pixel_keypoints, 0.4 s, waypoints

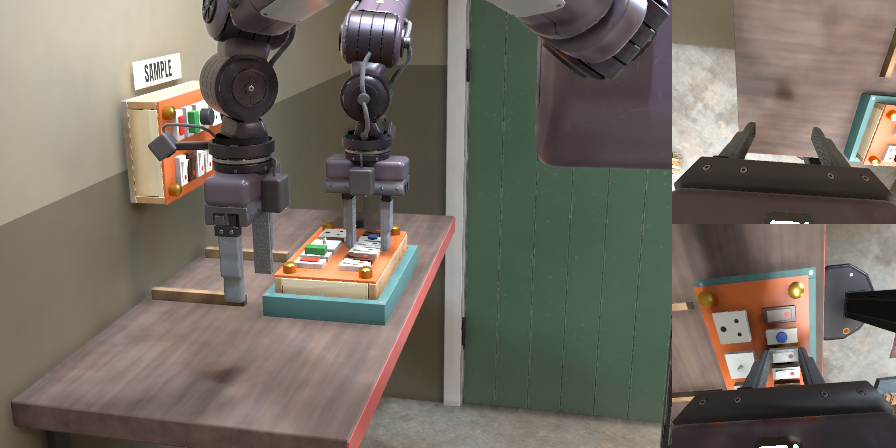R 46 23 1216, 2 96 28, 96 5 -26, 39. L -94 57 925, 3 96 28, 26 -28 92, 80. Base. Camera 432, -3 -96 -28

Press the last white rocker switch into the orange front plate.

R530402501506522502556525499 L405416500428554500395600500 B500500500
